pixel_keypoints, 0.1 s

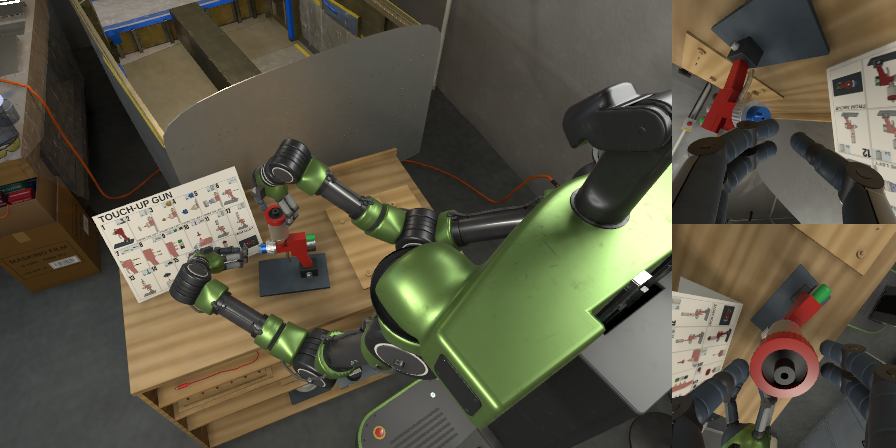R -158 -29 1118, 0 61 80, 84 43 -33, 65, tips 0 -42 145, 12 41 147, -12 41 147. L -272 80 1196, 54 -18 82, -83 -23 50, 11, tips 0 15 146, 12 -13 146, -12 -13 147. Base. Camera 2066, -1 -61 -79

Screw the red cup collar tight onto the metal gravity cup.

R434436500428473499451492501t500505501i500495500m500495500 L369557500398537502408544498t500500500i500499500m500500500 B500500500
